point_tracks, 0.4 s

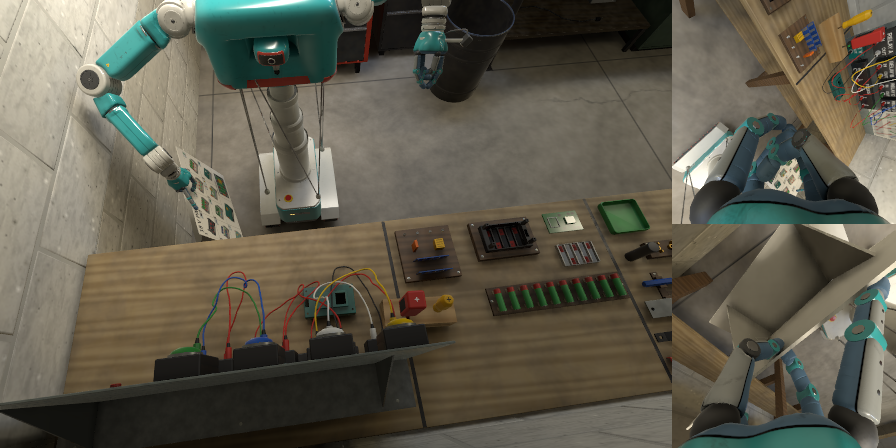R -555 -131 1326, 11 37 92, 91 -40 5, 0, tips 0 -9 123, 92 0 112, 0 1 122, -88 0 115. L 246 -380 942, -2 90 44, 33 42 -85, 0, tips 0 -22 80, 6 0 122, 0 8 99, -6 0 122. Base. Camera 1860, 1 -42 -91
0: (173.3, 173.2, 1.215)
1: (187.9, 189.9, 1.325)
2: (192.7, 187.9, 1.326)
3: (0.000, -0.009, 0.123)
4: (0.092, 0.000, 0.112)
5: (0.000, 0.001, 0.122)
6: (-0.088, 0.000, 0.115)
10: (431.3, 33.3, 0.889)
11: (427.2, 83.8, 0.933)
12: (423.2, 83.2, 0.950)
13: (0.000, -0.022, 0.080)
14: (0.006, 0.000, 0.122)
15: (0.000, 0.008, 0.099)
16: (-0.006, 0.000, 0.122)
base: (0.000, 0.000, 0.000)

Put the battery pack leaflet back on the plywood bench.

0: (174.9, 161.2, 1.137)
1: (190.1, 179.7, 1.248)
2: (195.0, 176.7, 1.250)
3: (0.000, 0.020, 0.097)
4: (0.087, 0.000, 0.116)
5: (0.000, -0.023, 0.102)
6: (-0.082, 0.000, 0.119)
10: (431.4, 33.2, 0.889)
11: (427.2, 83.7, 0.933)
12: (423.2, 83.1, 0.950)
13: (0.000, -0.023, 0.085)
15: (0.000, 0.016, 0.087)
